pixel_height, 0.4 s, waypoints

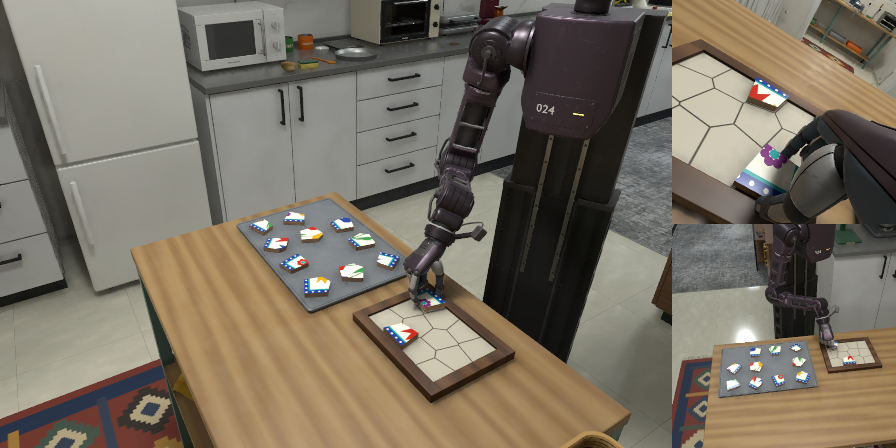R 175 652 822, 12 97 -20, -89 2 -46, 26, tips 13 13 105, 13 64 105, 5 37 53, -8 36 47, -18 35 43. Base. Camera 683, -1 50 87, 100 2 0

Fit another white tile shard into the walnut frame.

R426295033500500500507t500494500i500505500m500500500r500499501l500500500 B500500500
